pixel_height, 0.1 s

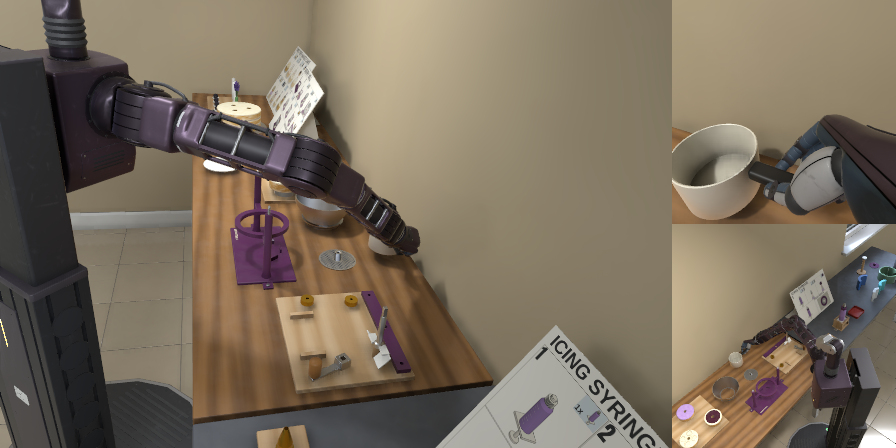R 214 623 1057, -15 79 59, 97 0 24, 4, tips 13 27 104, 13 51 105, 5 37 55, -8 34 50, -18 33 45. Base. Camera 707, 5 48 88, 99 -10 0

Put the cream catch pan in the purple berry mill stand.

R396243084501500500496t504534482i507469482m500500498r500500499l500501499
